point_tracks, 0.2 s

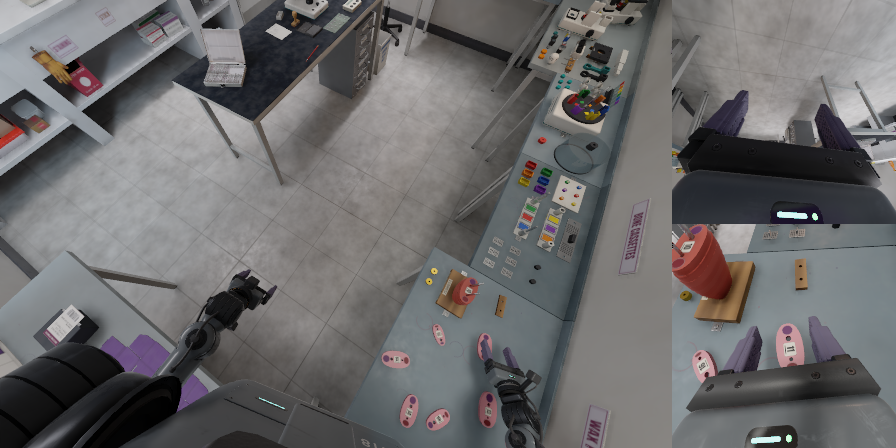R 553 431 812, 25 -48 84, 95 30 -11, 67. L -254 194 784, 9 -8 99, -86 -50 4, 94. Base. Camera 984, 0 -36 -93
0: (507.5, 383.9, 0.711)
1: (482.0, 343.0, 0.817)
2: (507.6, 351.9, 0.807)
10: (241.5, 294.7, 0.665)
11: (244.5, 272.3, 0.786)
12: (273.5, 289.8, 0.781)
base: (0.000, 0.000, 0.000)

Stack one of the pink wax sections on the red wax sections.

0: (503.3, 382.2, 0.728)
1: (478.8, 342.3, 0.835)
2: (503.9, 351.1, 0.824)
10: (241.6, 294.8, 0.664)
11: (244.6, 272.3, 0.786)
12: (273.6, 289.9, 0.781)
